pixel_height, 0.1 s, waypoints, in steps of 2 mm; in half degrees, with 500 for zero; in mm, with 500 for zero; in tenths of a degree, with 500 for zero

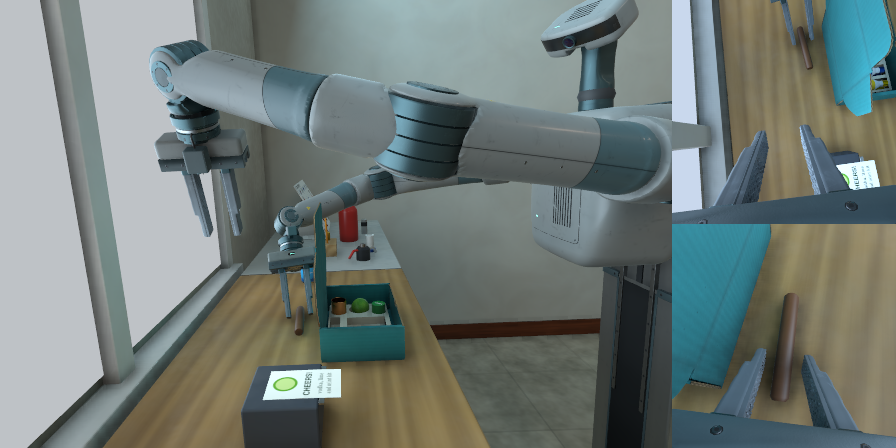R -115 408 982, 12 83 -55, -99 10 -6, 45. L -203 122 684, 1 93 37, 100 0 -2, 40. Base. Camera 1248, -1 18 98, 100 5 0

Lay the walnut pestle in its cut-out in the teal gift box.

R299311420500502499484 L221226563500500500501 B500499501
